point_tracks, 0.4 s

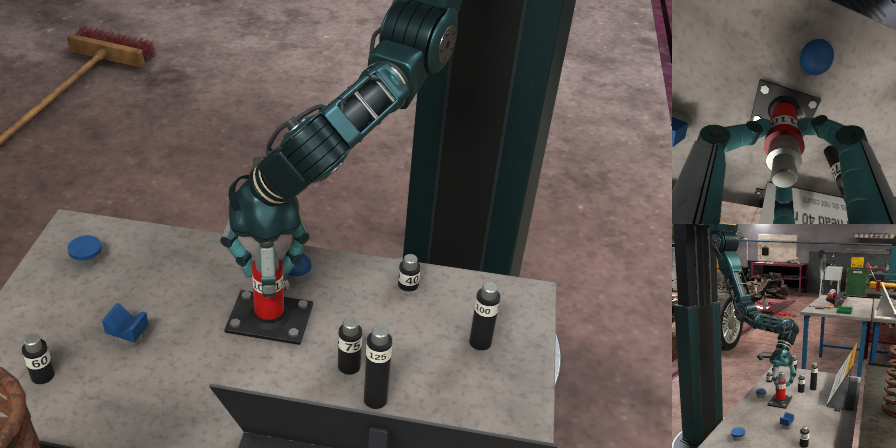R -95 69 1217, -2 77 64, 91 27 -30, 35, tips 0 -26 151, 23 13 151, -23 13 151. Base. Camera 924, 2 -77 -64
0: (263.4, 205.4, 1.140)
1: (248.9, 267.2, 1.225)
2: (284.3, 278.6, 1.208)
3: (0.000, -0.026, 0.151)
4: (0.023, 0.013, 0.151)
5: (-0.023, 0.013, 0.151)
base: (0.000, 0.000, 0.000)

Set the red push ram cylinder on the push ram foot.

0: (263.5, 205.0, 1.139)
1: (263.6, 262.8, 1.231)
2: (269.3, 282.1, 1.201)
3: (0.000, 0.007, 0.132)
4: (-0.014, -0.010, 0.123)
5: (0.014, -0.010, 0.123)
